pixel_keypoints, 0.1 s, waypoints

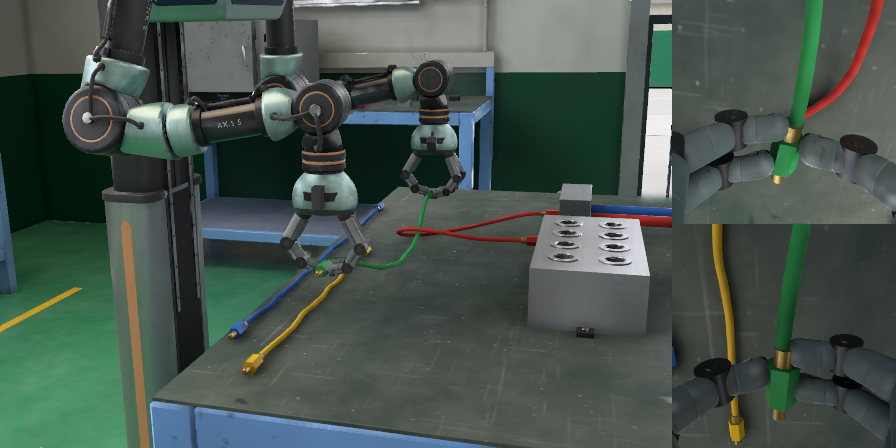R -13 69 1139, 2 97 24, 97 3 -23, 9, tips 0 -15 129, 12 10 130, -12 12 130. L 196 -56 1618, 3 97 24, -97 -3 23, 9, tips 0 17 129, 12 -6 132, -12 -13 129. Base. Camera 1256, -2 -97 -24

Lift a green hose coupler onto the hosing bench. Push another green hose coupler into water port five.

R489446500483569499497570501t500512493i500491496m500490495 L596367500591456499601456500t500495498i500508496m500501500 B500500499
